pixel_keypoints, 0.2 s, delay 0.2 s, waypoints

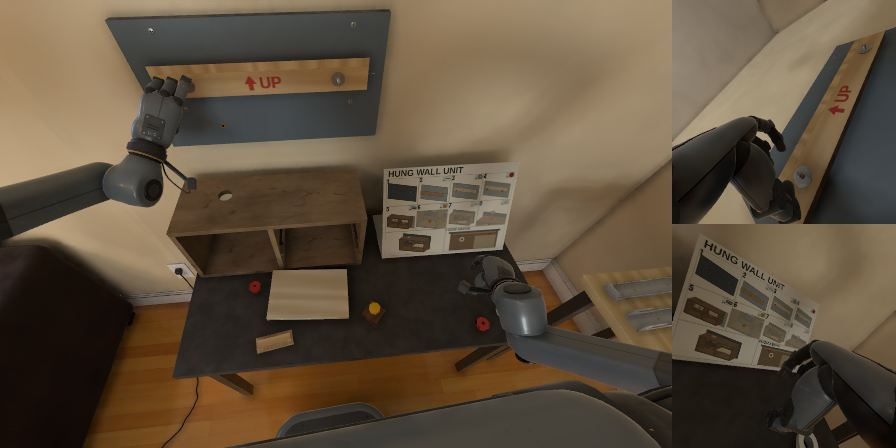R 359 141 718, -3 43 90, 46 -80 39, 29, tips 17 15 124, 26 77 125, 6 44 74, -13 40 67. L -333 -278 590, -9 -78 62, -50 58 65, 25, tips 17 -18 107, 27 -75 109, 6 -44 74, -13 -40 67. Base. Head -9 52. Camera 810, 0 -62 -78

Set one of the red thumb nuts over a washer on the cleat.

R680599544655636518658617522t500500500i500500500m500500500r500500500 L327351501342319505345288498t500500500i500500500m500500500r500500499
